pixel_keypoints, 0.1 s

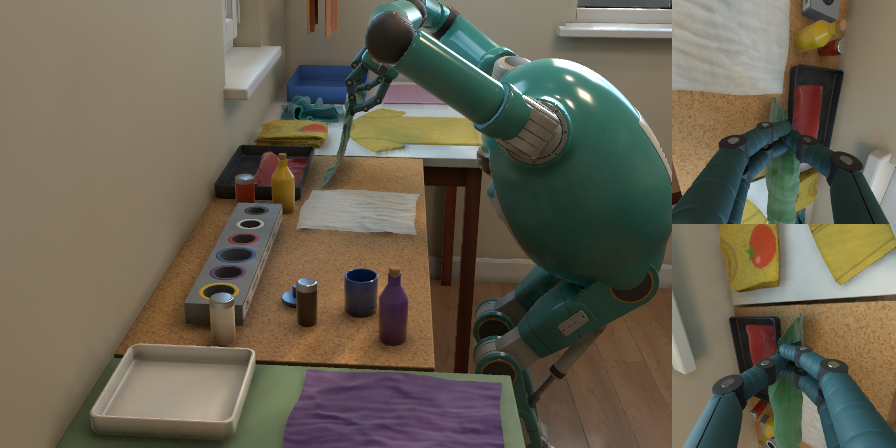R 63 -349 2111, -48 80 36, 87 47 11, 0, tips 0 -6 146, 12 3 147, -12 0 146. L 49 -271 1920, -48 80 36, -87 -47 -12, 0, tips 0 10 145, 12 -1 145, -12 -2 146. Base. Camera 663, 0 -93 -37

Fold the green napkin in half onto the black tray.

R544220495514277494520284494t500514493i500488494m500492496 L542244494509305493518314494t500489495i500507497m500510495 B500500500
